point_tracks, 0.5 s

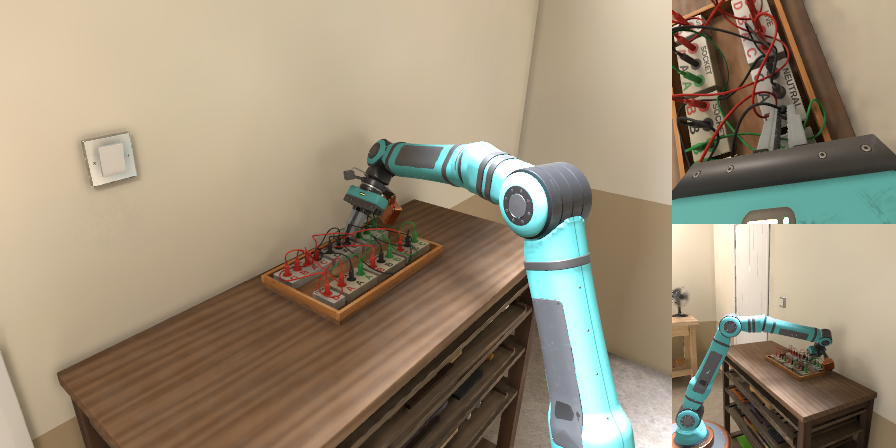R 37 24 1339, -44 90 -4, -66 -30 68, 11. Base. Camera 632, -1 -91 -41
0: (368.6, 191.7, 1.343)
1: (352.8, 233.7, 1.329)
2: (344.9, 230.1, 1.350)
base: (0.000, 0.000, 0.000)

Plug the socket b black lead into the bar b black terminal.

0: (367.9, 193.5, 1.346)
1: (351.2, 234.9, 1.335)
2: (346.0, 232.6, 1.349)
